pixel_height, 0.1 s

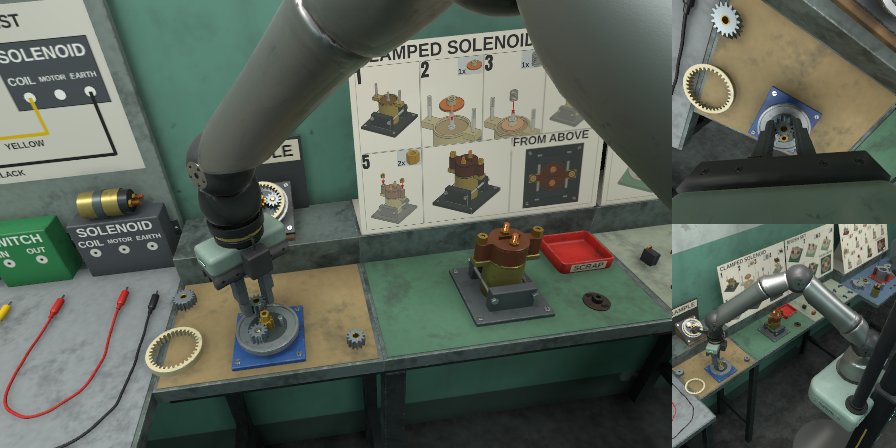R -147 426 429, 0 100 0, 75 0 66, 25. Camera 488, -4 57 82, 100 7 0

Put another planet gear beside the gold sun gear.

R256300061500501500489
